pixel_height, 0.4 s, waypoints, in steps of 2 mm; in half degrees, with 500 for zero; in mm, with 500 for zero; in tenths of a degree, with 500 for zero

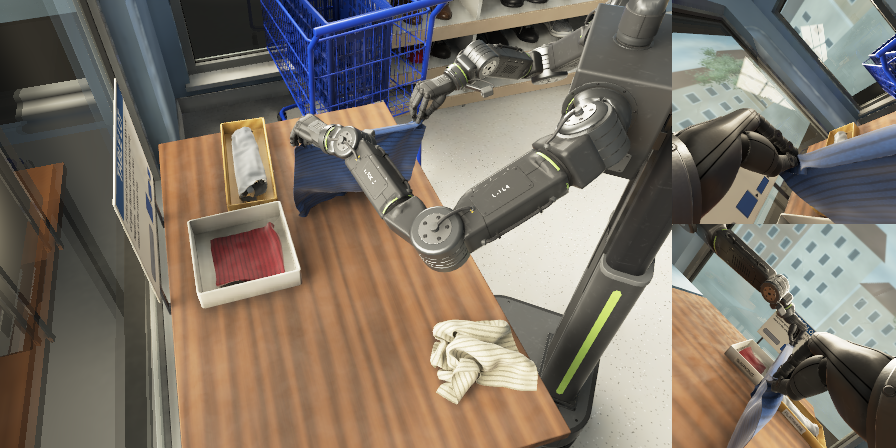R 174 822 1093, -45 87 -22, -77 -50 -40, 0, tips 12 31 105, 16 40 105, 3 41 107, -10 38 103, -23 40 92. L -102 816 1022, -40 82 41, 58 58 -58, 0, tips 13 -31 105, 21 -38 104, 5 -39 106, -11 -38 103, -24 -40 92. Base. Camera 1906, -2 74 68, 100 3 0

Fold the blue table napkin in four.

R423136531500499499501t503523490i500488495m502491495r500500500l500500500 L307156534500499499500t502480492i495508496m499507496r500500500l500499500 B500500500
